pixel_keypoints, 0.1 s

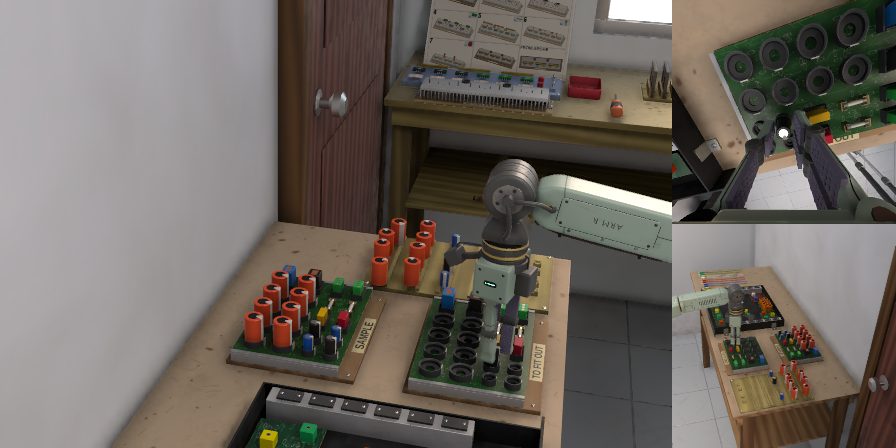R 229 176 1388, -3 90 43, 52 -35 78, 24. Base. Camera 809, 3 -90 -43

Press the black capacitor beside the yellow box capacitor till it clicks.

R665557495650677496662657496 B500500500
